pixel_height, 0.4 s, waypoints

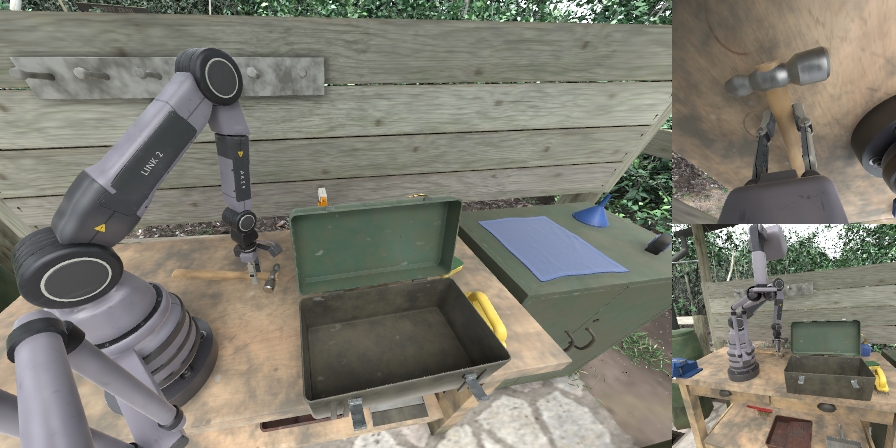R -231 505 442, 0 100 0, -3 0 -100, 23. Camera 582, 0 59 81, 100 0 0

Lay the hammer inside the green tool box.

R250256156500499500477
